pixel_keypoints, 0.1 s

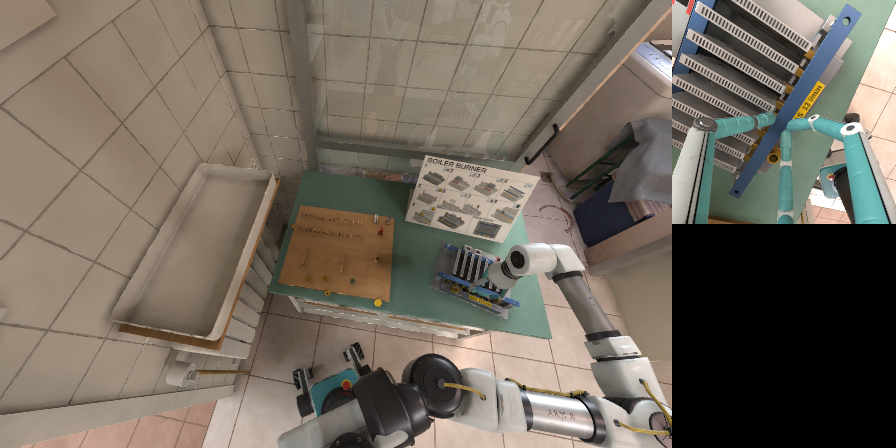R 515 239 918, 1 51 86, -40 79 -46, 11, tips 0 -18 199, 5 7 196, -6 7 196. Base. Camera 992, -1 -50 -86

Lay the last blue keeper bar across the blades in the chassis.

R657581499640592497639599503t500518494i492487495m507489496 B500500500
